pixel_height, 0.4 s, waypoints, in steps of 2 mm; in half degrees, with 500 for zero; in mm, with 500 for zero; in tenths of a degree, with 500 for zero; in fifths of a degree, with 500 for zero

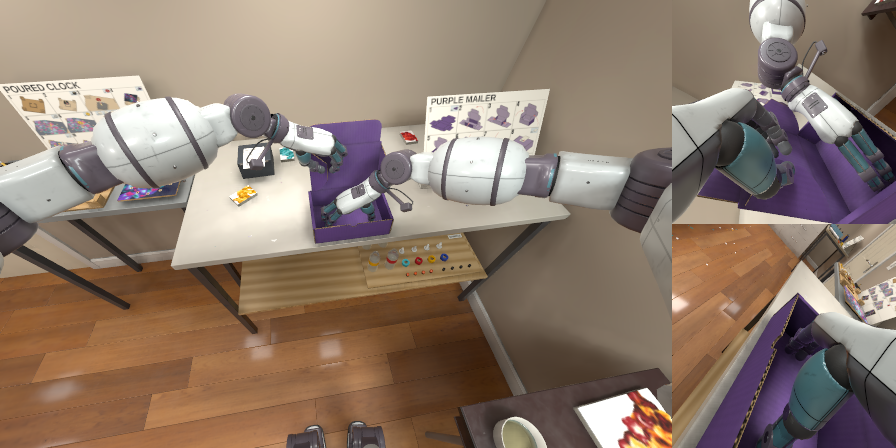R 43 642 506, -5 98 18, -99 -2 -15, 119, tips 22 -14 151, 30 128 154, 6 130 155. L -30 471 558, 19 93 32, -97 22 -5, 13, tips 23 -46 150, 30 -77 152, 6 -83 153. Base. Head -4 53. Camera 1511, 0 79 61, 100 0 0

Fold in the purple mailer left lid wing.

R348221430499500498488t503505502i500491503m501502500 L331160518487523503538t496530505i500490503m500495501 B500500500
